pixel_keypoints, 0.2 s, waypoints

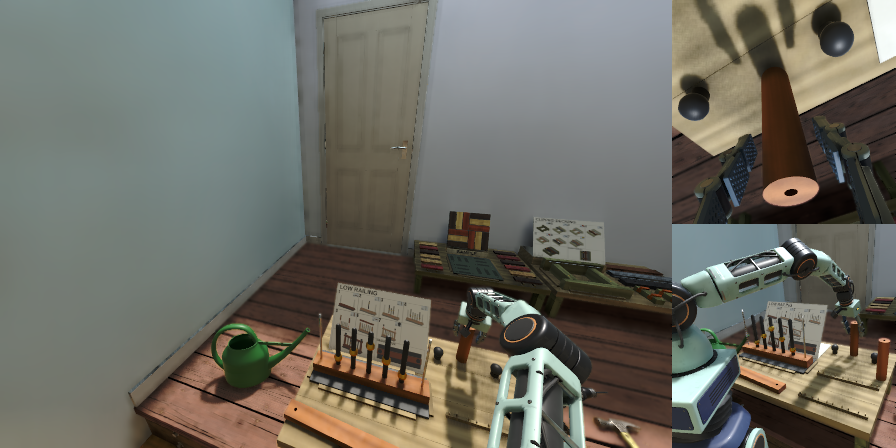R 532 449 906, 21 75 63, -85 -18 50, 64. Base. Camera 1066, 0 -94 -34

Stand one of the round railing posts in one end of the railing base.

R635643500635668511623660489 B500500500
